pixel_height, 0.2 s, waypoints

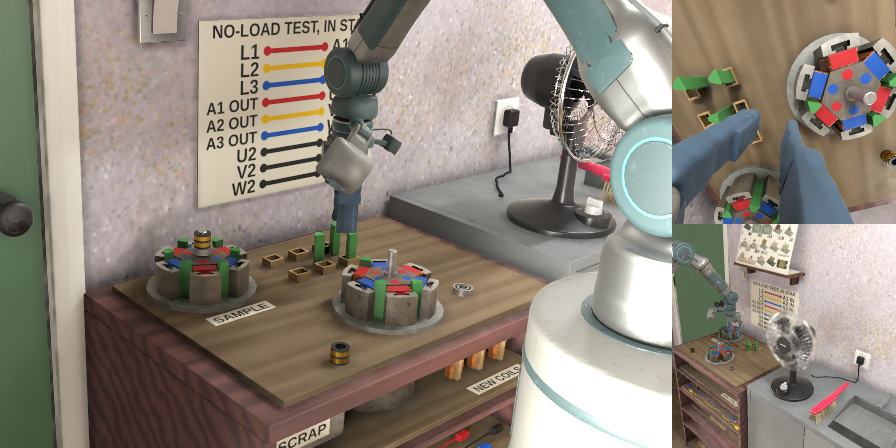R 45 478 1336, 0 100 0, 13 0 -99, 28. Camera 604, 2 34 94, 100 -6 0

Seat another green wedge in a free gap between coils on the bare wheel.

R331221110501479500500
